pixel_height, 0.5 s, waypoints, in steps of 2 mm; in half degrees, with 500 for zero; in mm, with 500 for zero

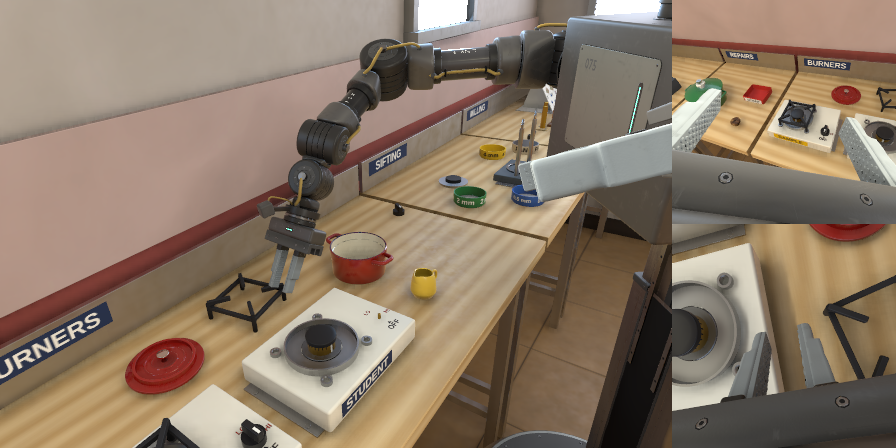R -133 494 734, -32 85 -42, -79 0 61, 26. L 124 106 264, -93 31 20, 31 34 89, 110. Camera 1464, -3 45 89, 100 6 0

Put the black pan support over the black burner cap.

R264281467499476500500 L547174679500499500500
